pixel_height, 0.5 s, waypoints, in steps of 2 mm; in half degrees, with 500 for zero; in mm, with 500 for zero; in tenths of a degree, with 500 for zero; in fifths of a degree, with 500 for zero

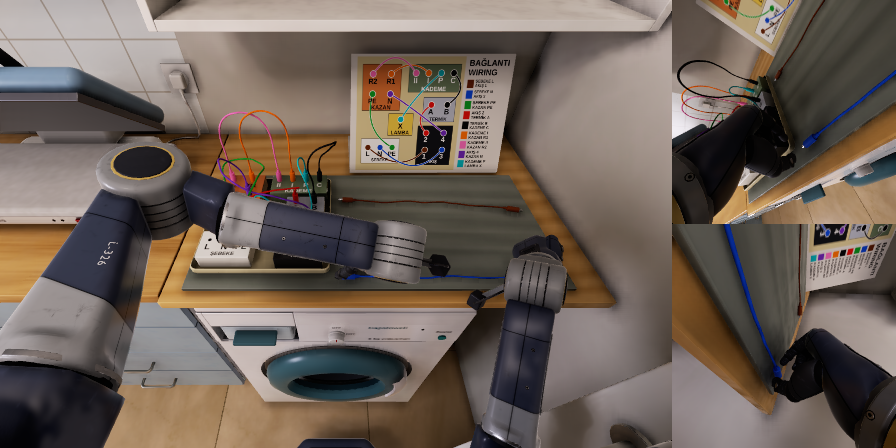R 425 524 334, 75 67 0, 1 0 100, 12, tips 15 28 124, 15 66 126, 6 43 74, -10 40 66, -21 39 59. L 7 493 333, -38 93 0, 1 0 -100, 12, tips 15 -28 124, 15 -66 125, 6 -44 74, -10 -40 66, -21 -39 59. Base. Head 0 48. Camera 1450, 0 75 67, 100 0 0

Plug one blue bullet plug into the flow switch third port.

R542274459500499492497t500503501i501495500m500500499r500500500l500500500 L339264478500500500499t500500500i500500500m500500499r500500500l500500499 B500500500 E499499
